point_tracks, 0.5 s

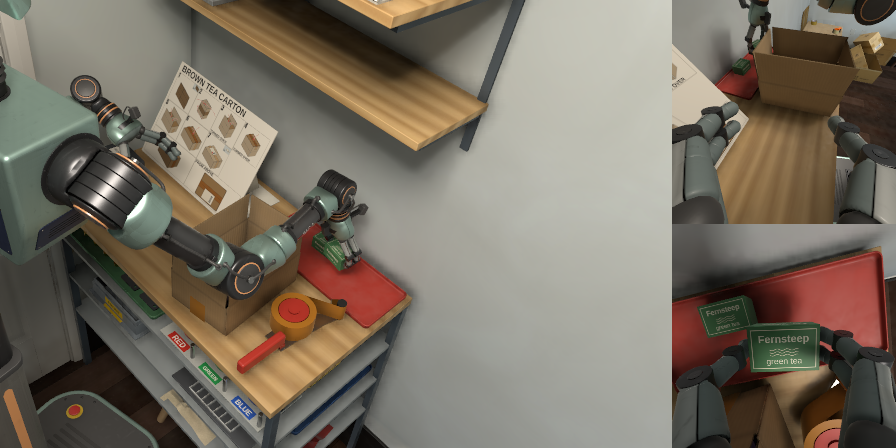R 10 69 1556, 4 63 77, 59 61 -53, 67, tips 0 -42 145, 12 42 146, -12 42 147. L -432 -145 1486, 69 71 13, -44 56 -71, 99, tips 0 59 146, 12 -58 147, -12 -58 147. Base. Camera 1178, 16 -73 -67
0: (337.4, 220.1, 1.463)
1: (329.0, 239.3, 1.579)
2: (349.3, 260.9, 1.533)
3: (0.000, -0.042, 0.145)
4: (0.012, 0.042, 0.146)
5: (-0.012, 0.042, 0.147)
10: (121.1, 127.3, 1.470)
11: (141.2, 175.7, 1.444)
12: (172.7, 151.8, 1.528)
13: (0.000, 0.059, 0.146)
14: (0.012, -0.058, 0.147)
15: (-0.012, -0.058, 0.147)
base: (0.000, 0.000, 0.000)

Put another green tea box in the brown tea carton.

0: (331.0, 203.8, 1.410)
1: (326.3, 223.0, 1.527)
2: (346.1, 239.9, 1.494)
3: (0.000, -0.031, 0.144)
4: (0.012, 0.033, 0.146)
5: (-0.012, 0.032, 0.146)
10: (121.2, 127.3, 1.470)
11: (141.3, 175.8, 1.444)
12: (172.9, 151.8, 1.529)
13: (0.000, 0.060, 0.145)
